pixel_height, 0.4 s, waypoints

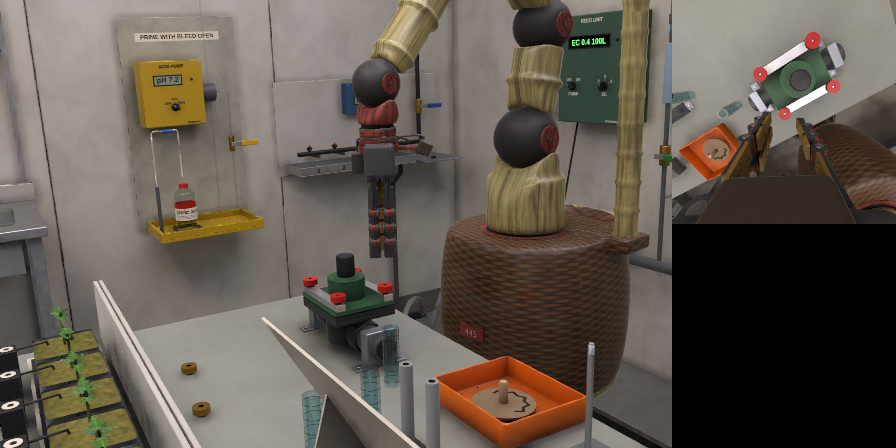R 65 310 1172, 0 100 0, 2 0 100, 40. Camera 513, -1 23 97, 100 5 0

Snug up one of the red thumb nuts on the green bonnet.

R383275141501444499500
